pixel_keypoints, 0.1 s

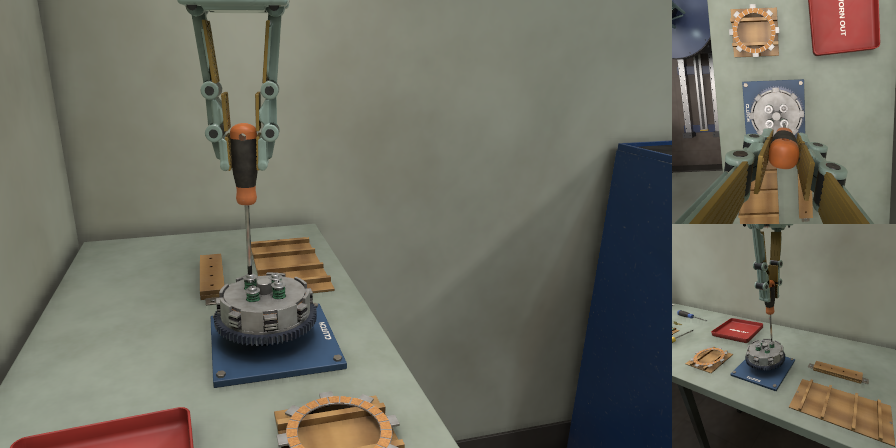R -114 -93 660, 0 95 32, -100 2 -6, 31. Base. Camera 395, 0 -95 -32

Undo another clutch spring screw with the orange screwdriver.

R403238502425388501391389502 B500500500
